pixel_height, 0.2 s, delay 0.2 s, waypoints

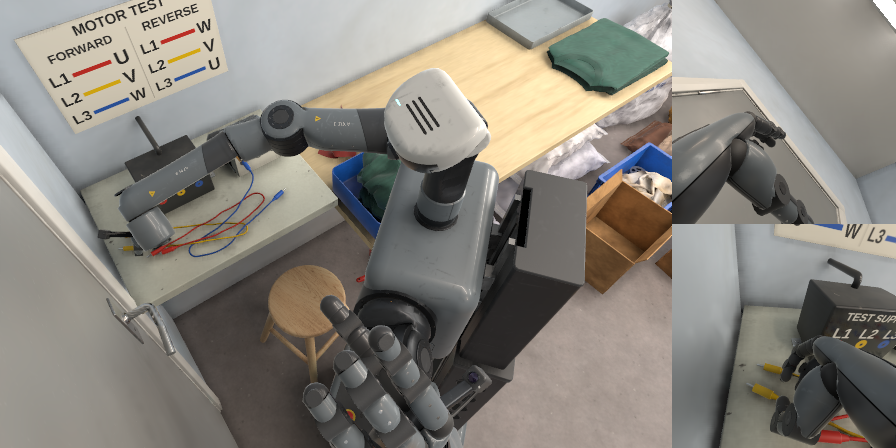R -493 964 606, -41 90 -12, -13 7 99, 8, tips 17 29 108, 26 64 109, 6 44 75, -13 40 67. L 5 303 119, -57 -58 58, -18 78 60, 96, tips 17 13 122, 29 -106 123, 6 -107 125, -18 -107 121. Base. Camera 986, -1 83 56, 100 1 0

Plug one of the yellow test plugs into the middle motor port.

R138248000499500501501t500500499i500499500m500500499r500500499 L348331683500500500500t500500500i500500500m500500500 B500500499
